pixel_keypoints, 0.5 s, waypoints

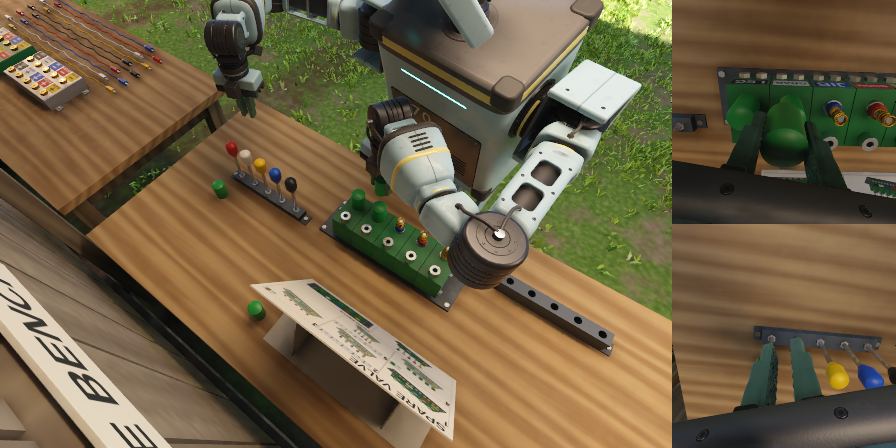R -236 -303 985, 4 52 85, 95 24 -20, 14. L 110 -94 878, 3 52 85, 67 62 -41, 35. Base. Camera 904, -3 -52 -85

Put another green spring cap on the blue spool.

R400273499407330499418333499 L549389499548444508541437491 B509524613
